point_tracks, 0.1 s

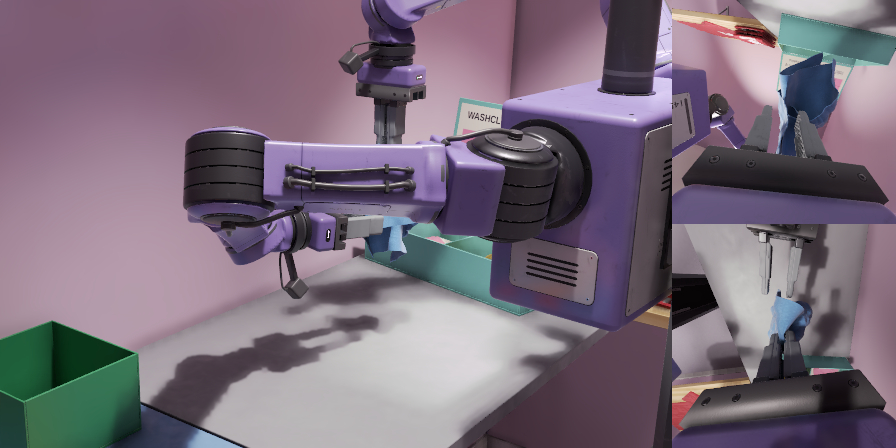R 81 -120 1462, -2 96 29, -82 -18 54, 9. L 45 -4 1445, 79 -8 61, -61 -24 76, 34. Base. Camera 625, 2 -96 -29
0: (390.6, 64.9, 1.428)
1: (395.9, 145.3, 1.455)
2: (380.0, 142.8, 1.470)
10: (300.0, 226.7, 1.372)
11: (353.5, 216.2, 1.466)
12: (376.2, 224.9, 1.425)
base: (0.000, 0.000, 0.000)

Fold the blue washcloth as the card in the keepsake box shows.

0: (390.8, 64.6, 1.428)
1: (395.1, 144.9, 1.456)
2: (381.2, 142.8, 1.469)
10: (306.7, 225.0, 1.380)
11: (359.5, 214.7, 1.474)
12: (382.2, 223.2, 1.433)
